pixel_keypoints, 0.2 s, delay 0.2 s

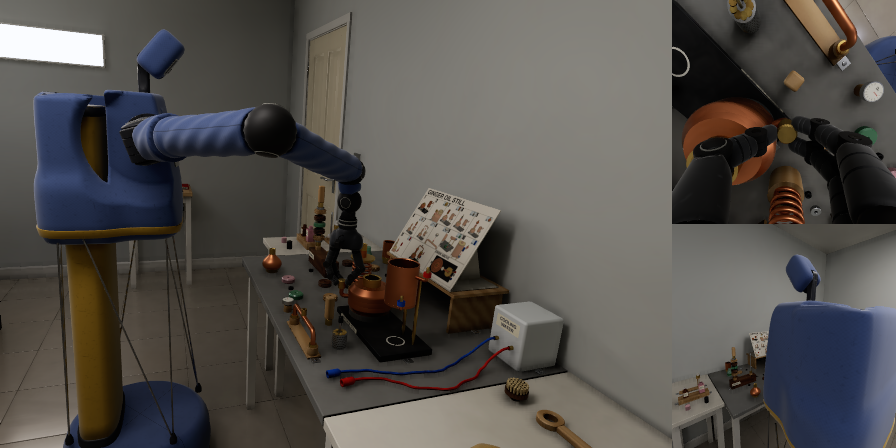R 24 182 1464, -7 97 25, -90 -17 41, 14, tips 0 -18 175, 15 19 177, -15 17 177. Base. Camera 656, 7 -97 -23

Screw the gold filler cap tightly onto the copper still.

R509529500508581500504579500t500533481i500472487m500473487 B500500500
